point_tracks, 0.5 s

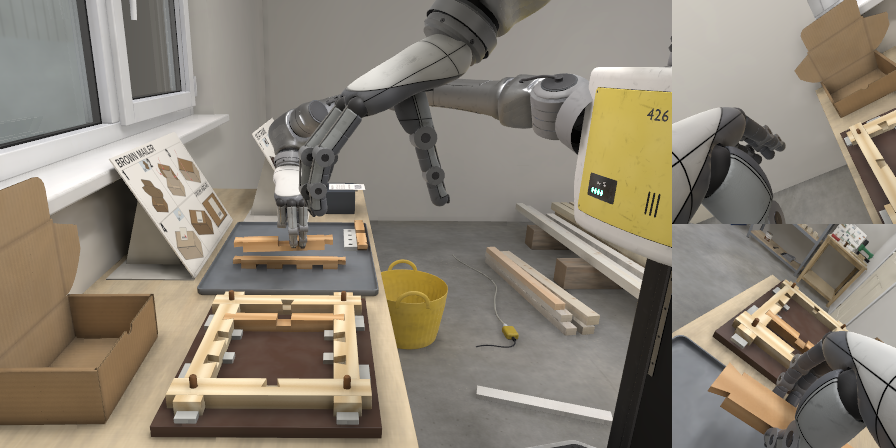R -79 29 1033, -1 95 31, 5 31 -95, 26, tips 15 30 134, 26 72 135, 7 72 135, -11 46 60. L 40 -29 477, -1 95 30, 98 -6 21, 104, tips 9 10 133, 25 -112 135, 6 -113 135, -11 -113 131. Base. Camera 448, 1 -95 -31
0: (296.2, 180.5, 0.995)
1: (297.2, 233.0, 1.054)
2: (296.7, 240.5, 1.011)
3: (0.015, 0.030, 0.134)
4: (0.026, 0.072, 0.135)
5: (0.007, 0.072, 0.135)
6: (-0.011, 0.046, 0.060)
10: (380.7, 62.2, 0.440)
11: (436.5, 190.1, 0.490)
12: (313.3, 196.3, 0.464)
13: (0.009, 0.010, 0.133)
14: (0.025, -0.112, 0.135)
15: (0.006, -0.113, 0.135)
16: (-0.011, -0.113, 0.131)
base: (0.000, 0.000, 0.000)

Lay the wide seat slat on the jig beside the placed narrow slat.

0: (296.7, 195.6, 0.881)
1: (297.6, 255.3, 0.932)
2: (296.8, 261.6, 0.902)
3: (0.016, 0.055, 0.126)
4: (0.023, 0.059, 0.131)
5: (0.007, 0.060, 0.130)
10: (380.8, 61.3, 0.440)
11: (436.6, 189.5, 0.489)
12: (313.2, 195.7, 0.463)
